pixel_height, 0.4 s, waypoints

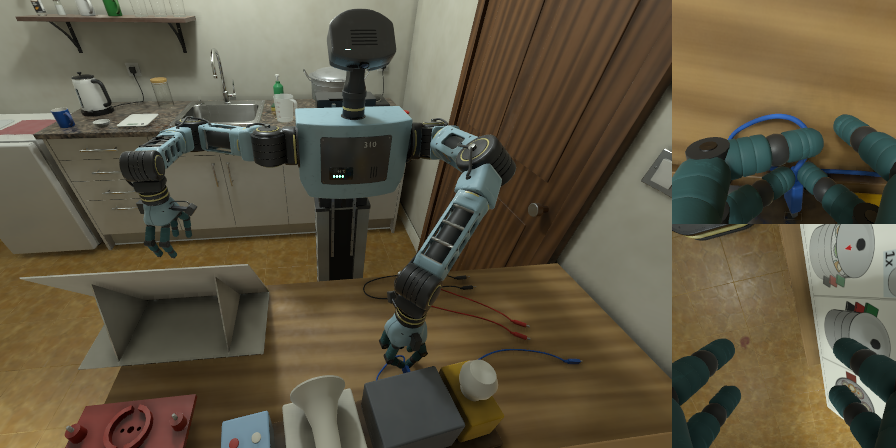R -419 526 598, -1 100 0, -9 0 -100, 64, tips 19 -40 131, 19 40 131, -19 40 131, -19 -39 131. L 151 653 356, -5 99 -9, 97 7 23, 11, tips 19 40 131, 19 13 111, -19 0 125, -19 16 131. Base. Camera 697, 1 61 79, 100 -2 0

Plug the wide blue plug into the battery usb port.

R173241171500500500501t500500500i500500500m500501500r500500500 L397353047490500539499t500500500i500500500m500508495r500484493 B500500500
